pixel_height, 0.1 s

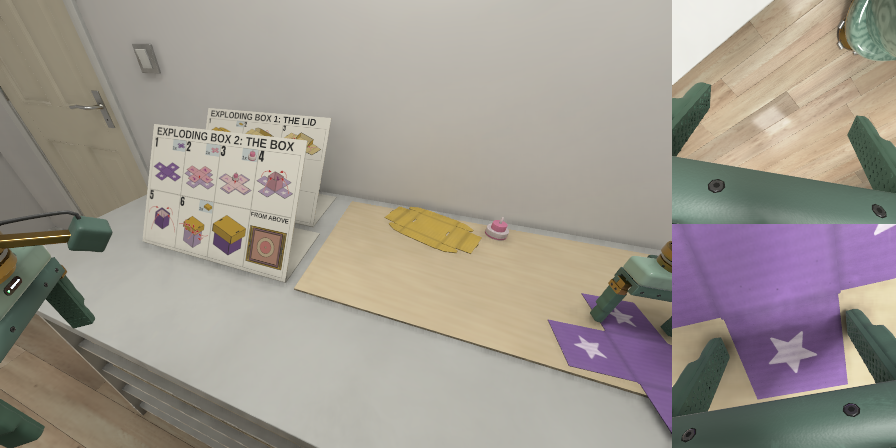R 525 394 279, 0 100 -1, -96 0 28, 94. L -288 266 137, 0 100 0, 35 0 -94, 110. Base. Camera 417, 0 56 83, 100 0 0

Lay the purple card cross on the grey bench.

R630323014500500500500 L054364151 B500500500
